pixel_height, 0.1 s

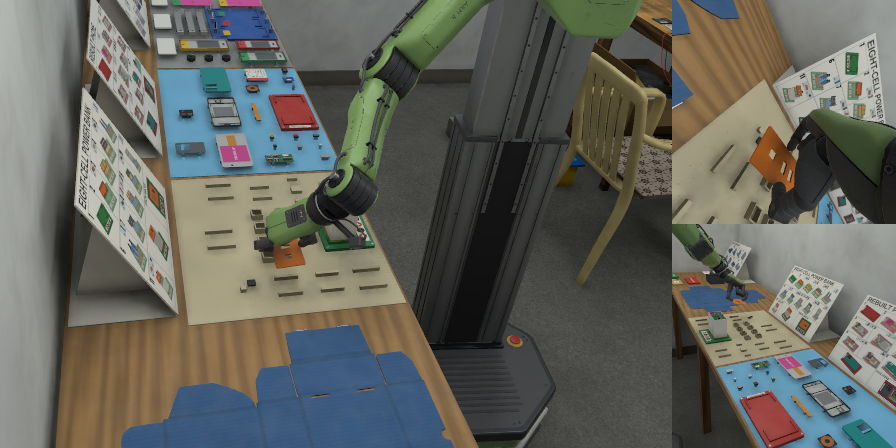R -14 825 1045, -5 85 52, -97 9 -24, 31, tips 15 15 111, 16 77 110, 6 45 64, -10 43 57. Base. Camera 922, 6 59 81, 99 -10 0

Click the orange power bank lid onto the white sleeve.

R284246098500498500484t501516496i502485495m500500501r500500501 B500500500
